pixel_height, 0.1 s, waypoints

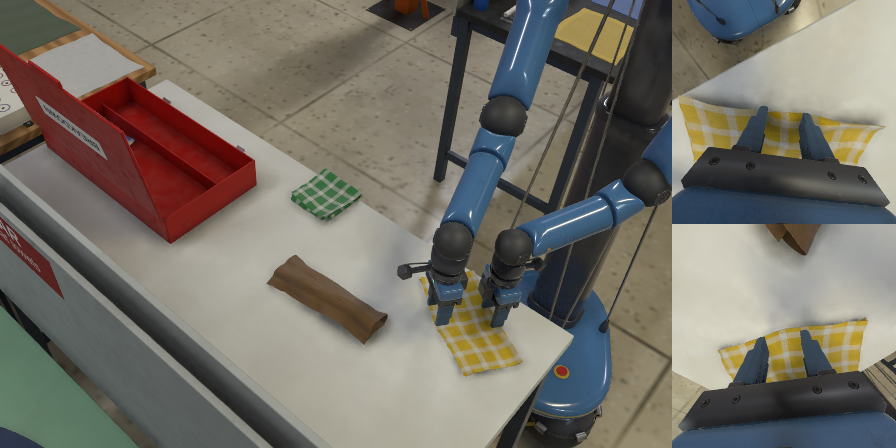R 256 1242 936, 0 100 0, -22 0 98, 46. L 389 1289 967, 0 100 0, 22 0 -98, 45. Base. Camera 1305, 2 72 69, 100 -3 0

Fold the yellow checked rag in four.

R438309063 L492311017500500500497 B500500500
